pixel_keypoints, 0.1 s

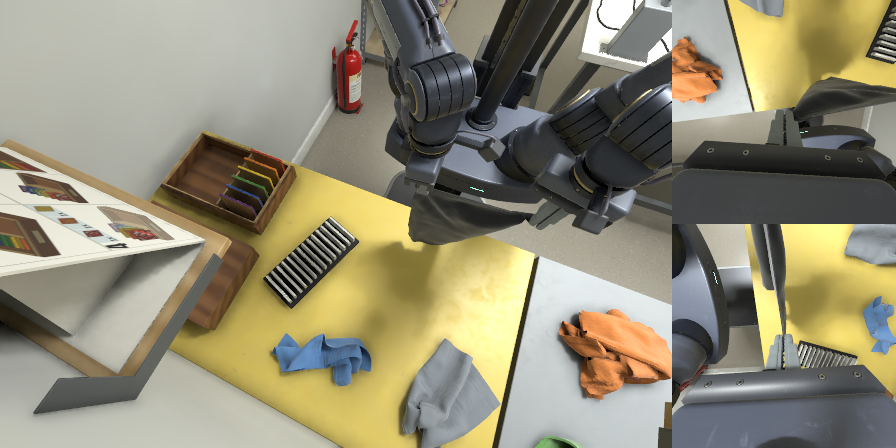R 167 -71 596, 16 45 88, -40 84 -36, 2. L 349 -6 538, 0 43 90, -80 -54 26, 2. Base. Camera 801, -4 -42 -91

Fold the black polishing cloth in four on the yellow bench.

R598371490586430494584439498 L751438511695489510710499509 B500500500
